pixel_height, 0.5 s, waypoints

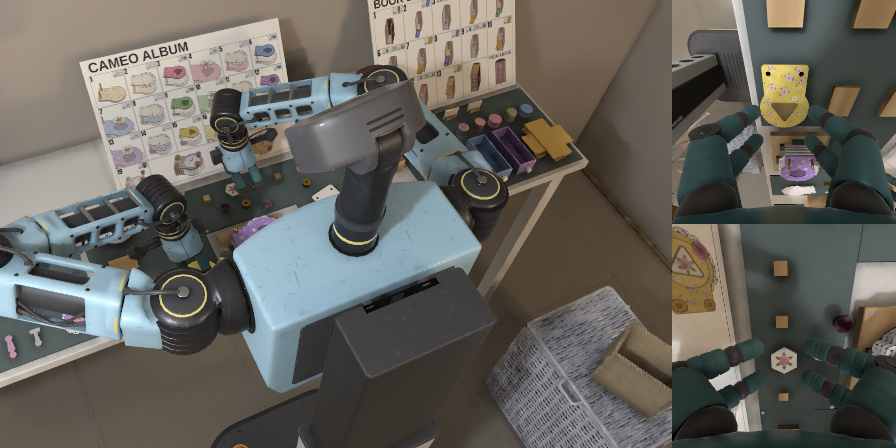R -64 1173 961, 12 99 6, 46 0 -89, 34, tips 19 -25 110, 19 25 110, -19 25 110, -19 -25 110. L -138 1134 717, 18 98 9, -46 0 89, 48, tips 19 32 131, 19 -32 131, -19 -32 131, -19 32 131. Base. Camera 1204, 10 80 59, 99 -12 0

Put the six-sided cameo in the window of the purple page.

R241187005501499499500t500500500i500500500m500499499r500500500 L192262070500500500501t500500500i500500500m500500500r500500500 B500500500
